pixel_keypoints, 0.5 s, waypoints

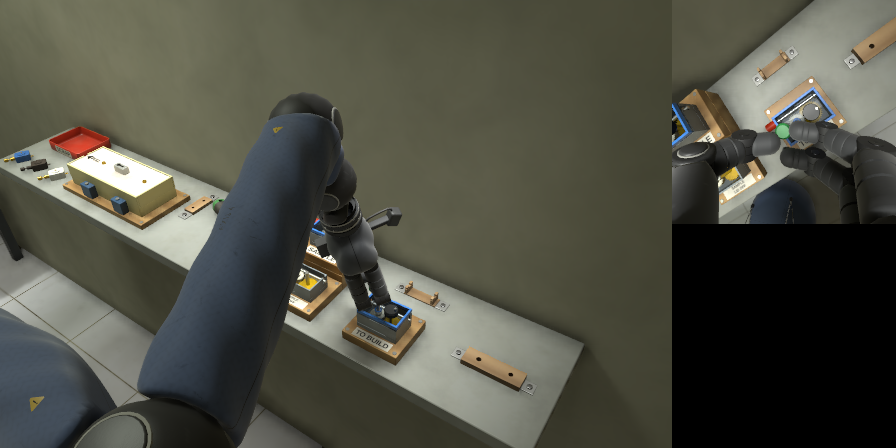R 52 103 945, 24 60 76, 26 72 -65, 3, tips 0 -15 159, 15 14 161, -15 7 159. Base. Camera 758, -4 -80 -60

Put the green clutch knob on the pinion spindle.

R520541500534593498537607502t500504497i500496499m500500500 B500500500
